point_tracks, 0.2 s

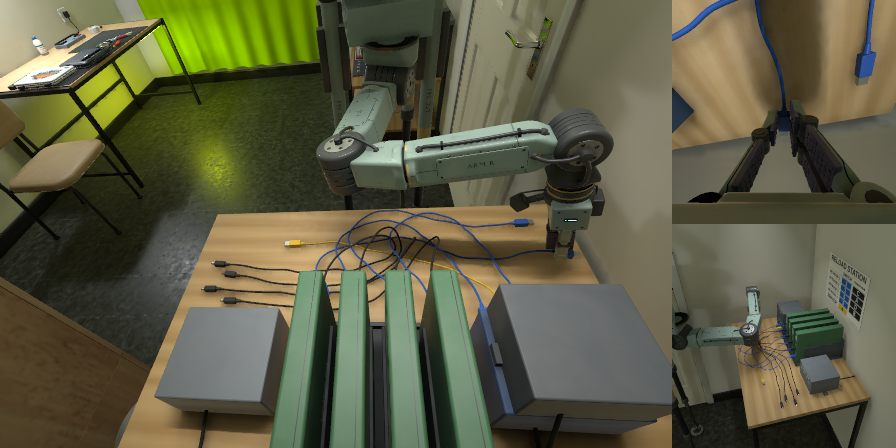R 436 45 618, 36 68 64, 31 -73 61, 14. Camera 592, -11 -66 -74
0: (566.1, 201.4, 0.541)
1: (560.5, 253.0, 0.608)
2: (558.4, 239.4, 0.628)

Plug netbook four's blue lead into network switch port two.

0: (562.8, 203.2, 0.537)
1: (555.7, 254.6, 0.604)
2: (557.3, 247.0, 0.615)
